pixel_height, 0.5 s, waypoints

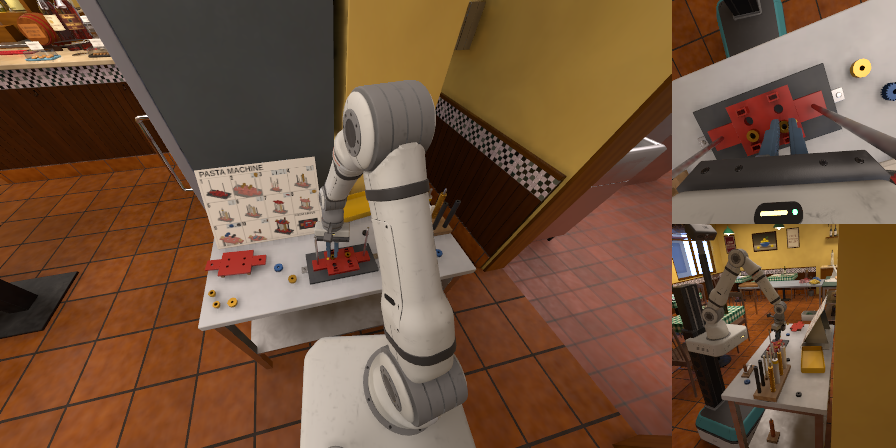R -12 655 445, -1 98 -20, -100 0 5, 12. Base. Camera 721, 0 75 66, 100 0 0

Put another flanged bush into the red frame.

R310232124503483503529 B500500500
